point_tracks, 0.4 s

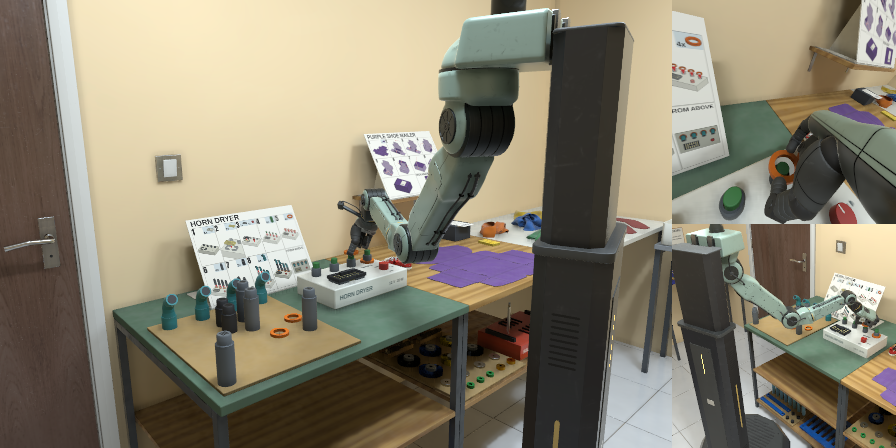R 53 105 1771, -32 92 23, 18 -18 97, 27, tips 23 25 130, 22 88 130, 8 54 76, -13 51 68. Base. Camera 584, -2 -98 -21
0: (361.2, 221.4, 1.744)
1: (349.1, 254.4, 1.749)
2: (351.1, 251.3, 1.794)
3: (0.023, 0.025, 0.130)
4: (0.022, 0.088, 0.130)
5: (0.008, 0.054, 0.076)
6: (-0.013, 0.051, 0.068)
base: (0.000, 0.000, 0.000)

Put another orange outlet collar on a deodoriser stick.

0: (361.4, 226.8, 1.749)
1: (349.3, 259.2, 1.759)
2: (350.6, 257.1, 1.791)
3: (0.024, 0.048, 0.122)
4: (0.026, 0.065, 0.121)
5: (0.008, 0.055, 0.076)
